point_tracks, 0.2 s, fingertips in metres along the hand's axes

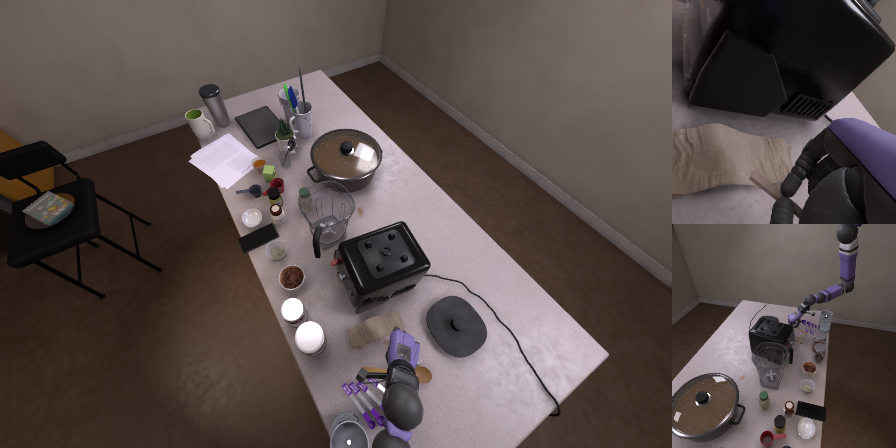R 162 353 722, 2 46 89, 36 -83 42, 0, tips 18 38 103, 19 56 104, 7 32 73, -8 29 66, -17 31 58. Base. Camera 841, 0 -51 -86
0: (399.4, 343.2, 0.616)
1: (389.9, 347.9, 0.718)
2: (391.7, 340.8, 0.727)
3 thumb: (0.018, 0.038, 0.103)
4 index: (0.019, 0.056, 0.104)
5 middle: (0.007, 0.032, 0.073)
6 ring: (-0.008, 0.029, 0.066)
7 little: (-0.017, 0.031, 0.058)
base: (0.000, 0.000, 0.000)

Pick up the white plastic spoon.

0: (404.4, 337.2, 0.589)
1: (394.5, 340.1, 0.695)
2: (396.5, 332.7, 0.703)
3 thumb: (0.018, 0.039, 0.102)
4 index: (0.020, 0.051, 0.101)
6 ring: (-0.008, 0.029, 0.065)
7 little: (-0.017, 0.031, 0.059)
